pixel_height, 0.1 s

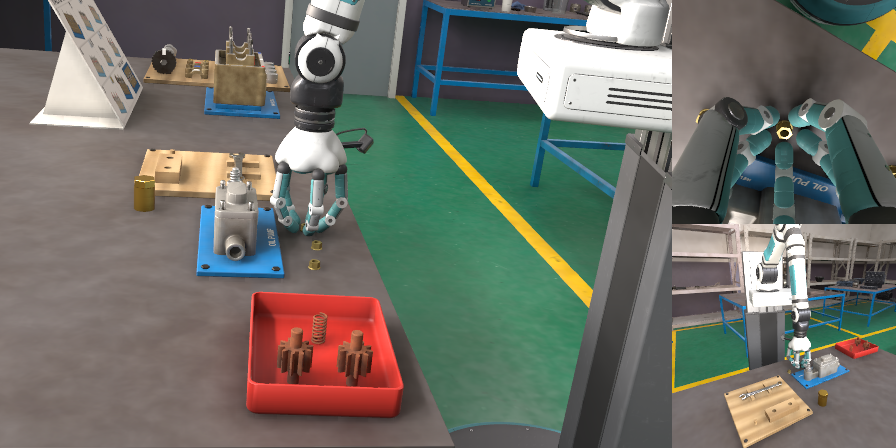R -7 426 1143, 0 100 0, -35 0 -94, 25, tips 0 -21 146, 20 -6 146, 12 17 146, -12 17 146, -20 -6 146. Camera 441, 3 35 94, 100 -9 0

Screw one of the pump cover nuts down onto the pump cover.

R305222013500500500493t500505500i496501500m498496500r502496500l504501500
